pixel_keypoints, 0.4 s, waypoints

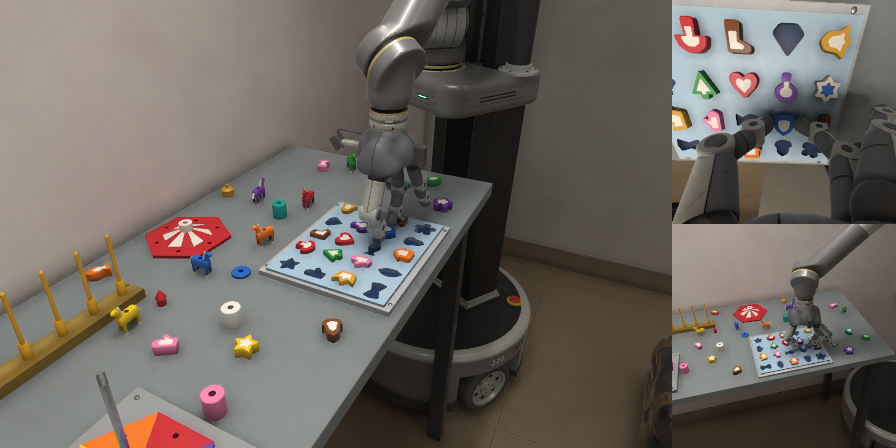R 86 -2 900, 2 87 49, 50 -43 75, 26, tips 0 -26 176, 30 116 165, 0 24 178, -30 111 168. Base. Camera 1278, -2 -87 -49

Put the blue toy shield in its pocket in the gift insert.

R548396502540502499552483505t500496500i500500500m500504500r500500500 B500500499
